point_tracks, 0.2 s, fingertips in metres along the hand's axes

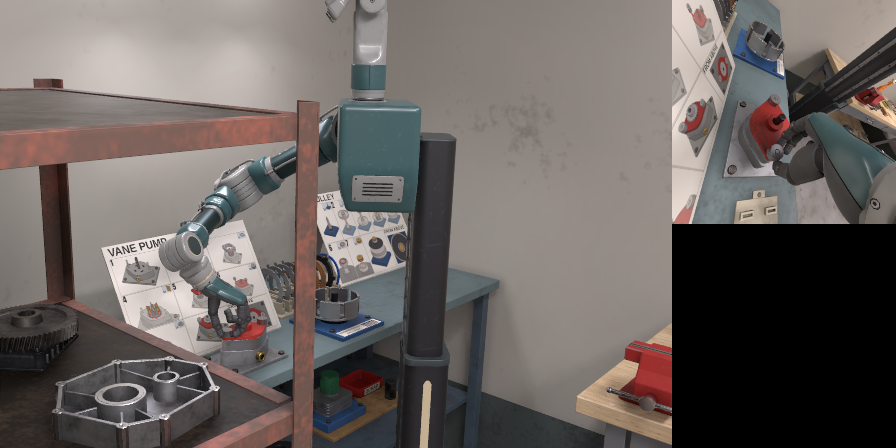R -242 239 1645, -3 98 22, 91 -6 40, 19, tips 15 32 125, 22 70 126, 7 63 126, -10 40 66, -22 39 59. Base. Camera 706, 3 -97 -23
0: (226.6, 278.5, 1.619)
1: (218.0, 330.9, 1.637)
2: (234.9, 328.9, 1.653)
3 thumb: (0.015, 0.032, 0.125)
4 index: (0.022, 0.070, 0.126)
5 middle: (0.007, 0.063, 0.126)
6 ring: (-0.010, 0.040, 0.066)
7 little: (-0.022, 0.039, 0.059)
base: (0.000, 0.000, 0.000)

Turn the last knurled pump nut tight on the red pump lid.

0: (226.0, 277.9, 1.627)
1: (220.5, 329.7, 1.649)
2: (231.6, 328.3, 1.660)
3 thumb: (0.015, 0.031, 0.125)
4 index: (0.024, 0.070, 0.126)
5 middle: (0.007, 0.057, 0.126)
7 little: (-0.021, 0.039, 0.059)
base: (0.000, -0.001, -0.003)
